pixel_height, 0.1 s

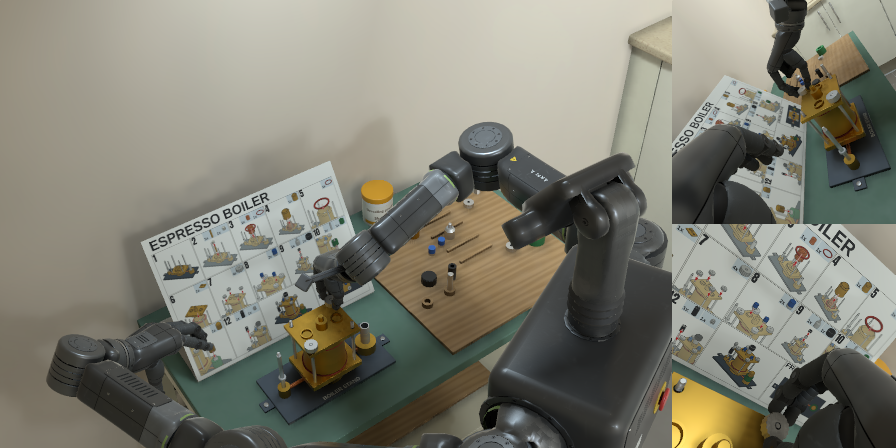R -73 1126 1061, -2 100 3, -45 -3 89, 16, tips 15 31 124, 23 62 126, 6 60 125, -10 42 56, -22 41 51. L -318 1072 857, 19 96 21, -61 28 -74, 96, tips 15 12 123, 21 -106 124, 4 -106 125, -13 -107 122, -28 -104 102. Base. Camera 1281, -4 66 75, 100 6 0

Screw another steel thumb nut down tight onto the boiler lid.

R330298154500558499485t504517495i499489497m500494498r500500500l501500501 L182370209500500500500 B500500500
